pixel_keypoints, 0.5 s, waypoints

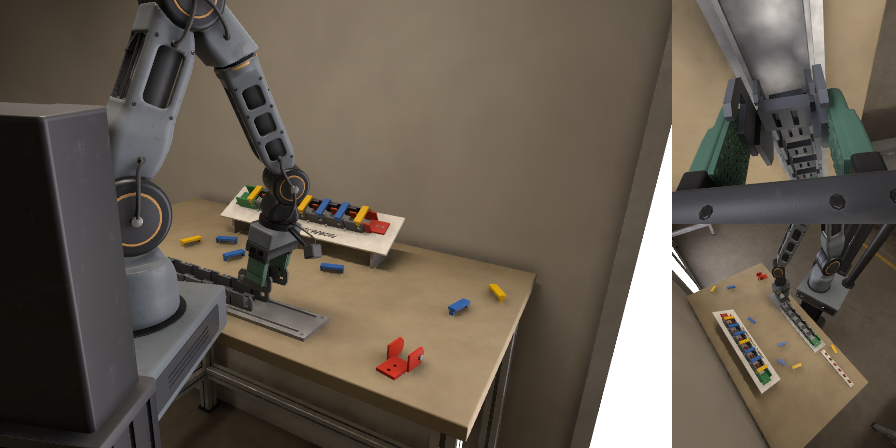R -134 94 940, -23 91 35, -51 19 -84, 55. Base. Camera 489, 3 -95 -33

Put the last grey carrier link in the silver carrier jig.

R440494502439571498418586506 B500500500
